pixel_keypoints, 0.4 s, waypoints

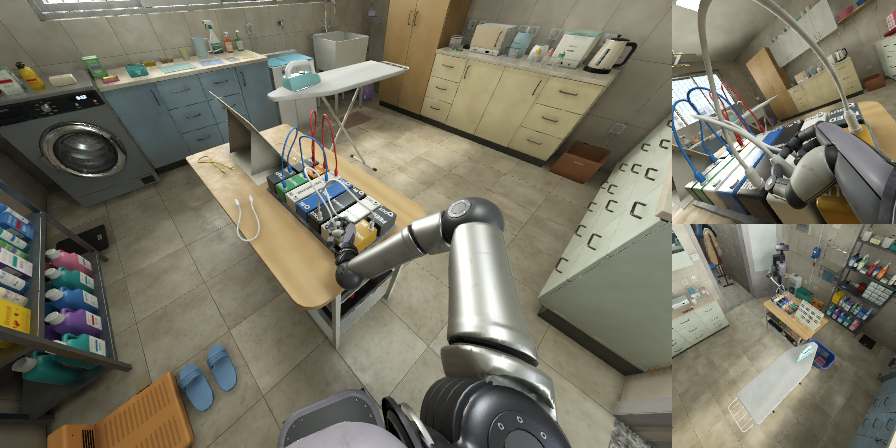R -11 -10 696, -65 -44 61, 74 -53 41, 3, tips 14 26 91, 16 45 92, 6 37 53, -8 36 47. Base. Head -18 48. Camera 1374, 0 -67 -74

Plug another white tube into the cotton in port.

R522520493493494497496491492t502518491i504482486m500500500r500500500 E499500
